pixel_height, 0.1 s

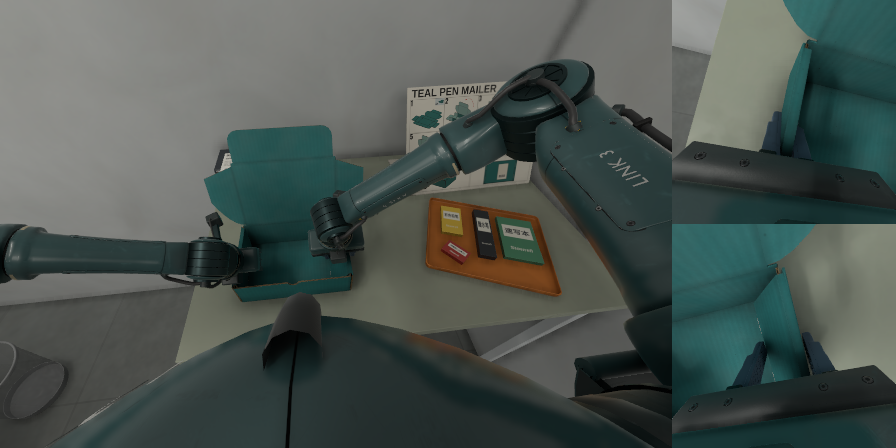R 8 517 347, 8 94 32, 99 -11 8, 50. L -218 528 323, -6 87 50, 99 0 12, 9. Base. Head -7 50. Camera 551, 0 76 65, 100 0 0

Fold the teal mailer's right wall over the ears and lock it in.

R340253024500501497498 L246264013504500500497 B500500500
